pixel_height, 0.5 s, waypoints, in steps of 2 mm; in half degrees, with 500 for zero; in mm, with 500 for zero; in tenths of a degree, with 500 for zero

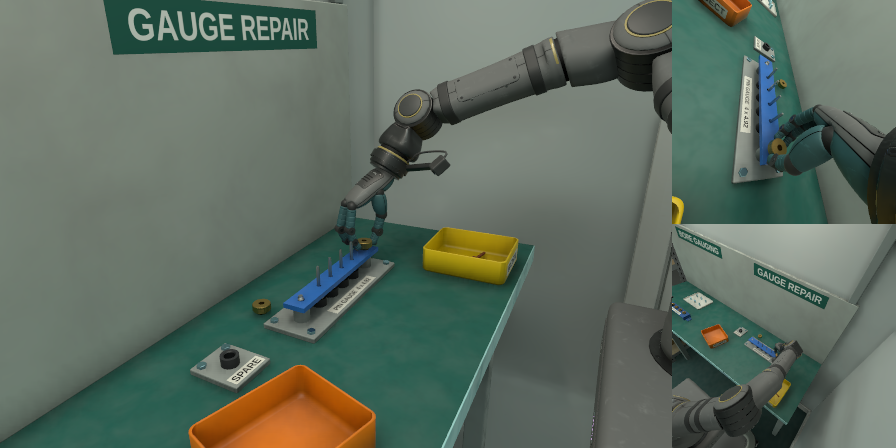R 36 290 707, 1 100 0, -92 1 -39, 19, tips 12 24 104, 20 55 105, 5 55 105. Base. Camera 1142, -1 35 94, 100 3 0

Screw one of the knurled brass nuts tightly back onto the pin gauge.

R364240425500617500484t504526490i499489496m499489496 B500500500
